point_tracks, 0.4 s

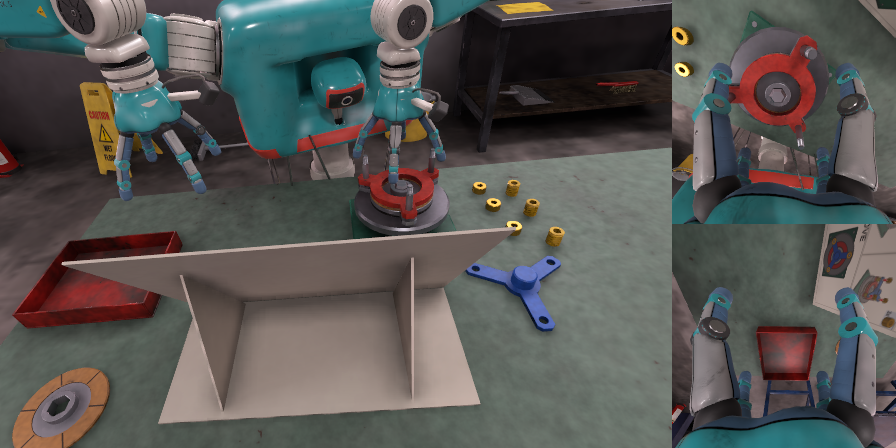R -242 -81 541, 8 75 65, -67 53 -52, 126, tips 0 -73 123, 72 0 123, 0 72 123, -72 0 123. L 109 -124 640, 9 75 65, -22 65 -72, 126, tips 0 73 123, 73 0 123, 0 -73 123, -73 0 123. Base. Camera 490, -9 -76 -64
0: (137.0, 88.4, 0.462)
1: (213.8, 147.9, 0.579)
2: (124.7, 192.2, 0.503)
3: (0.000, -0.073, 0.123)
4: (0.072, 0.000, 0.123)
5: (0.000, 0.072, 0.123)
6: (-0.072, 0.000, 0.123)
10: (398.4, 84.7, 0.562)
11: (392.4, 175.9, 0.587)
12: (400.8, 133.3, 0.693)
13: (0.000, 0.073, 0.123)
14: (0.073, 0.000, 0.123)
15: (0.000, -0.073, 0.123)
16: (-0.073, 0.000, 0.123)
base: (0.000, 0.000, 0.000)

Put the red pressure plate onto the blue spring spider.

0: (137.0, 88.6, 0.462)
1: (213.8, 148.0, 0.579)
2: (124.7, 192.3, 0.503)
10: (398.5, 96.6, 0.575)
11: (392.4, 185.4, 0.599)
12: (400.6, 142.4, 0.706)
13: (0.000, 0.072, 0.123)
14: (0.072, 0.000, 0.124)
16: (-0.072, 0.000, 0.123)
